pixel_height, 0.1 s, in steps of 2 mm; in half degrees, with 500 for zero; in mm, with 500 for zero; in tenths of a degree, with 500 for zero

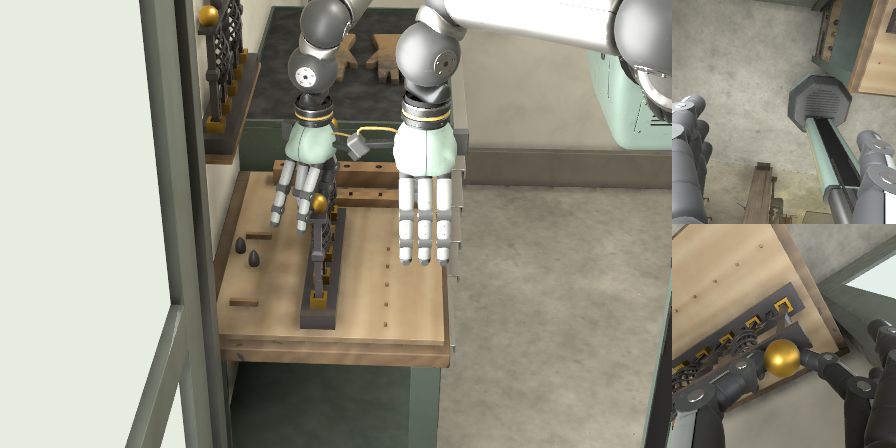R -41 920 1572, 0 100 0, -52 0 -85, 23, tips 0 -22 145, 23 77 145, 0 19 147, -23 85 143. L 106 757 1237, 0 100 0, 3 0 100, 126, tips 0 76 145, 23 -74 147, 0 -74 147, -23 -74 147. Base. Camera 2025, 0 52 85, 100 1 0

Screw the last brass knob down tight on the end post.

R315198554500502500501t500499500i500500500m500501500r500500500 L422221634500500500500 B500500500
